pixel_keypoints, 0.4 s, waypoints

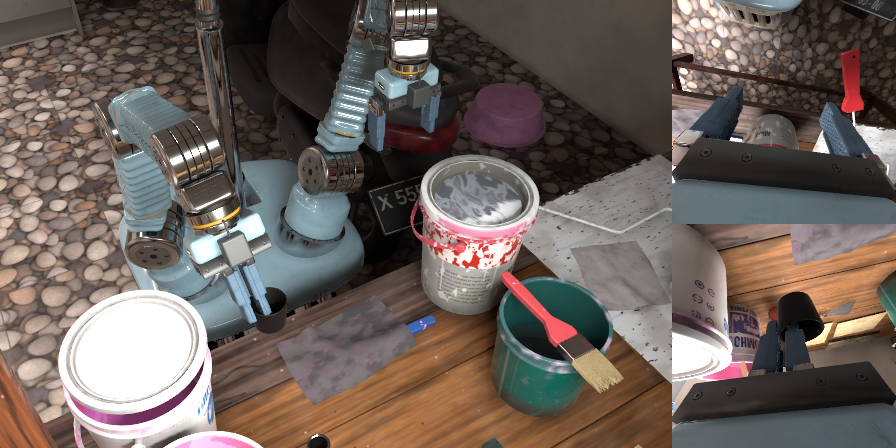R -107 110 900, 32 89 31, 85 -42 32, 11. L 115 -159 1182, 1 72 70, 87 -34 35, 94. Camera 898, -1 -72 -69

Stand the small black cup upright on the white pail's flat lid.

R328460436349601436370590432 L570271500592347500537376500
